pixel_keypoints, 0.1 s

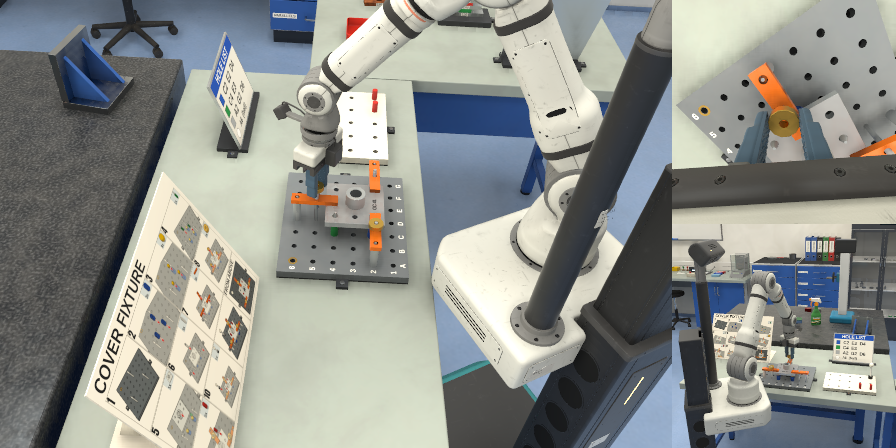R -38 -77 1289, -5 71 70, 49 -60 64, 29. Base. Camera 1816, 4 -71 -70

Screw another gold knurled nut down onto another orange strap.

R482373503475453505485437500 B500500500
